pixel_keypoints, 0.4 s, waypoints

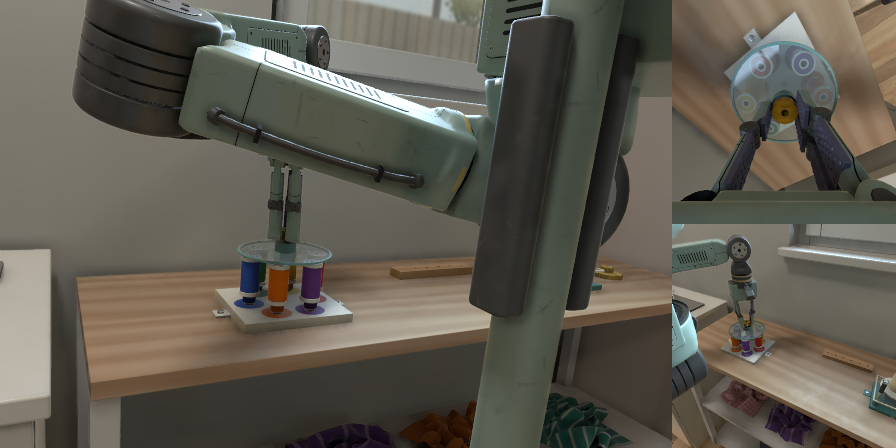R -71 2 778, -9 98 19, -13 17 -98, 27. Base. Camera 280, 9 -98 -18

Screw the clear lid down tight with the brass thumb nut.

R456377499462500482438500517 B500500500
